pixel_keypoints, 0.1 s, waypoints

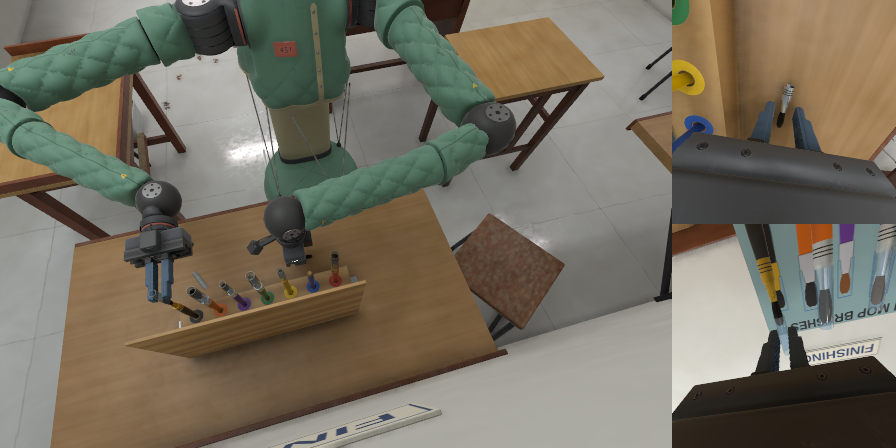R -329 130 594, 25 86 -44, 97 -23 11, 13. L -101 82 831, 1 45 89, -19 -87 45, 27. Base. Camera 807, 0 -45 -89

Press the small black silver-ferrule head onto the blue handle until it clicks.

R331528542325611548339607547 L456521519460537516462560517 B500500500
